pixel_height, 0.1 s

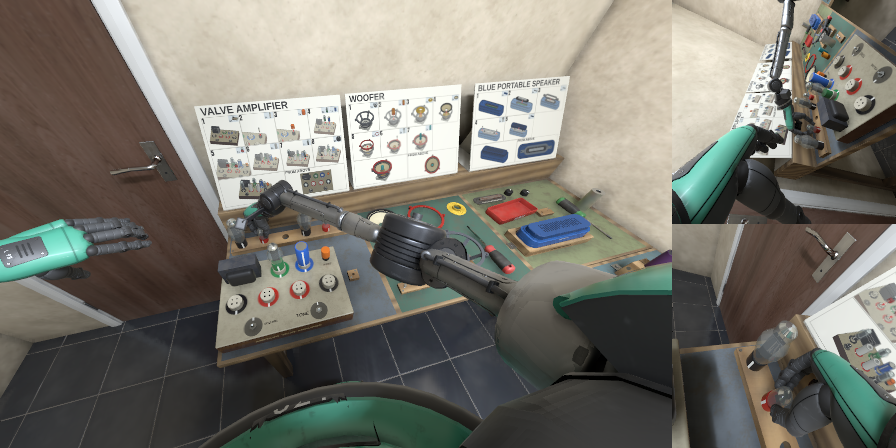R -233 543 464, 0 100 0, -82 0 58, 18, tips 15 29 124, 24 63 125, 6 63 125, -10 40 65, -21 39 58. L -426 363 246, -6 85 52, -83 24 -50, 96, tips 15 12 123, 21 -106 124, 4 -106 125, -13 -107 122, -28 -104 102. Base. Head -14 46. Camera 604, 0 73 68, 100 -1 0

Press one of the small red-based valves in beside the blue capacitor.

R260231062500500500484t503528489i498487495m499488495r500500497l501500497 L113256240 B500500500 E500499
